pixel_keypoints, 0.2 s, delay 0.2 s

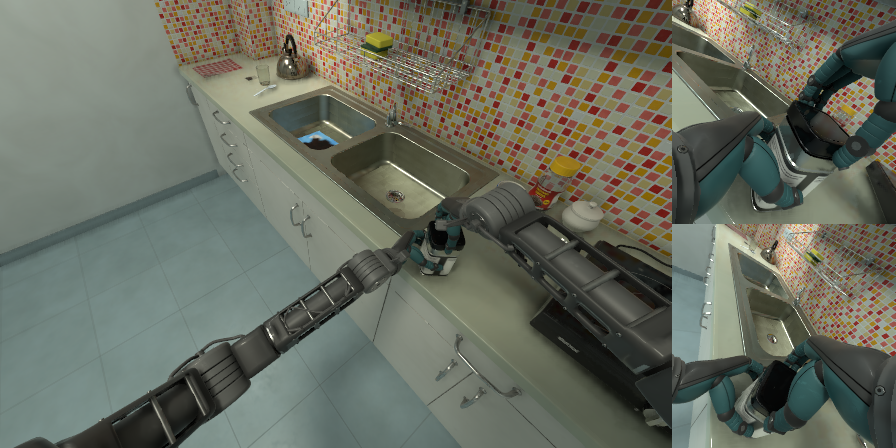R 257 22 656, 5 63 77, 3 -78 63, 75, tips 15 2 125, 21 92 126, 4 92 125, -13 91 121. L 257 76 719, 91 31 29, -4 74 -67, 69, tips 15 -5 124, 21 -89 126, 4 -89 125, -13 -89 121. Camera 639, 0 -67 -75

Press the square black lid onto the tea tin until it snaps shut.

R620463510610535517603496502t500543493i499477500m500485499r501493500 L558522500600560508595525493t500483499i500509500m500504499r500502500
